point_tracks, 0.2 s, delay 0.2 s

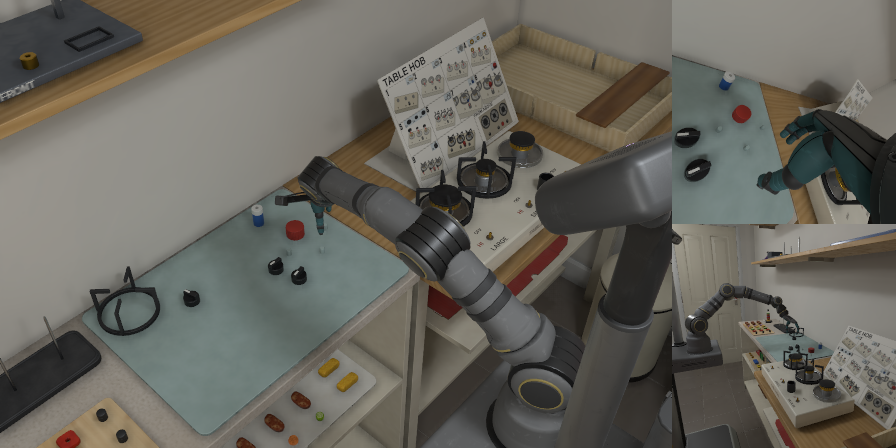R -27 -13 1523, 3 75 67, 8 -67 74, 57, tips 13 4 104, 18 74 105, 3 74 105. Base. Camera 1159, -3 -75 -66
0: (319.4, 170.7, 1.443)
1: (319.9, 229.4, 1.494)
2: (323.5, 204.8, 1.551)
3: (0.013, 0.004, 0.104)
4: (0.018, 0.074, 0.105)
5: (0.003, 0.074, 0.105)
base: (0.000, 0.000, 0.000)

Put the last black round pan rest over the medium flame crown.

0: (319.0, 170.8, 1.443)
1: (319.6, 229.5, 1.494)
2: (323.2, 204.9, 1.551)
5: (0.003, 0.073, 0.105)
base: (0.050, 0.113, 0.001)
